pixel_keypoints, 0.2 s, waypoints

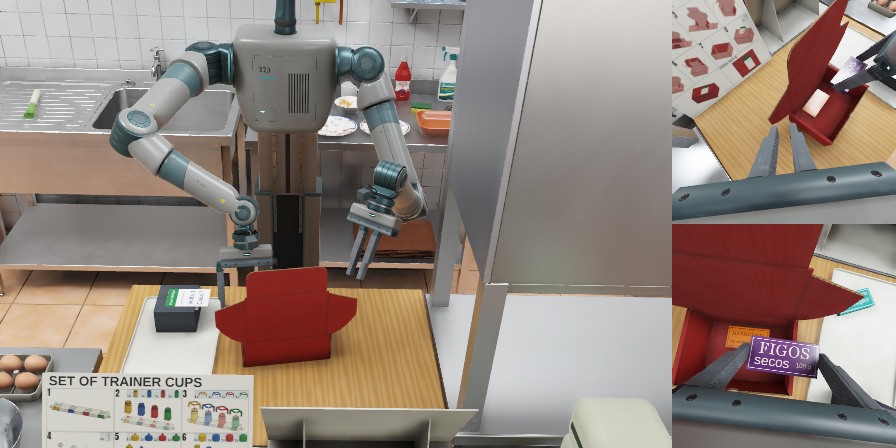R -225 221 1791, 2 98 18, -99 5 -14, 119. L 51 123 1754, -33 94 7, -82 -32 47, 19. Base. Camera 1264, 3 -85 -53

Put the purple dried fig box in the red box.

R436552517462616516413620517 L535504500512567500525575500 B500500500
